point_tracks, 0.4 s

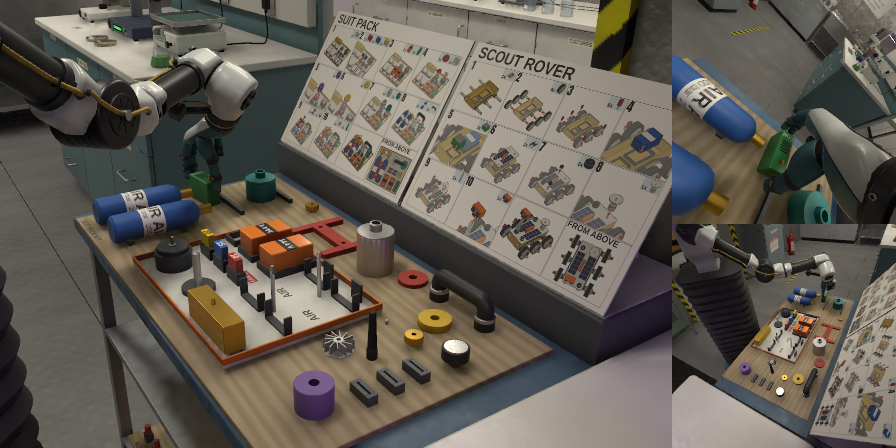R -257 -88 1395, 0 91 42, -63 -32 70, 82, tips 15 -2 125, 24 95 125, 6 95 126, -10 41 66, -21 39 60. Base. Camera 535, 0 -91 -42
0: (197.8, 117.7, 1.345)
1: (216.2, 185.0, 1.359)
2: (189.9, 170.4, 1.431)
3: (0.015, -0.002, 0.125)
4: (0.024, 0.095, 0.125)
5: (0.006, 0.095, 0.126)
6: (-0.010, 0.041, 0.066)
7: (-0.021, 0.039, 0.060)
base: (0.000, 0.000, 0.000)

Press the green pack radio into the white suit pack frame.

0: (197.8, 117.6, 1.345)
1: (214.7, 184.1, 1.363)
2: (191.4, 171.2, 1.426)
3: (0.015, 0.004, 0.125)
4: (0.024, 0.087, 0.125)
5: (0.006, 0.088, 0.126)
